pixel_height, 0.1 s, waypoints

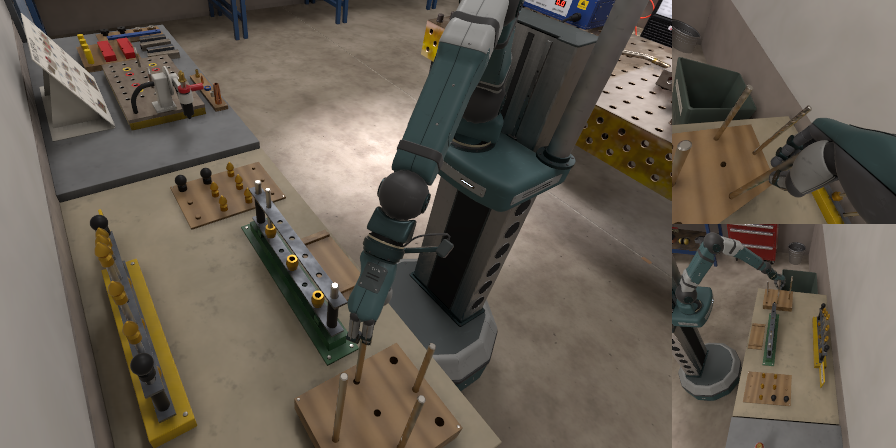R 82 617 393, -1 100 -2, -48 -2 -88, 3, tips 15 37 124, 24 56 125, 6 54 126. Base. Camera 837, 4 69 72, 100 -5 0

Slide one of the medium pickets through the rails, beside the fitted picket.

R366322245502500499497t500507498i499495499m500497499 B500500500
